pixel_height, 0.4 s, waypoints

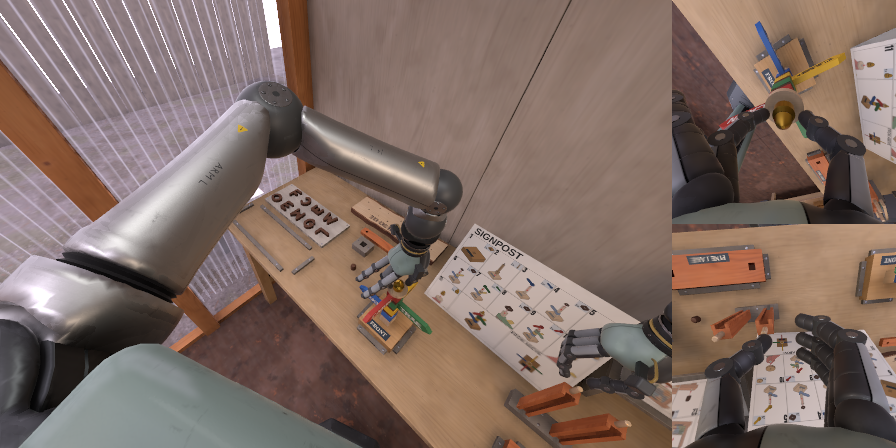R 467 545 128, -19 98 -5, -69 -10 72, 27, tips 0 -23 145, 23 21 147, 0 22 147, -23 22 147. L 163 579 340, -3 100 -1, 98 3 18, 33, tips 0 26 145, 23 -103 129, 0 -25 147, -23 -100 131. Base. Camera 835, 0 73 69, 100 0 0

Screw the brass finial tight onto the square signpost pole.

R581371290500500500501t500500500i500500500m500500500r500500500 L398282257500500500497t500498500i500500500m500502500r500498498 B500500500
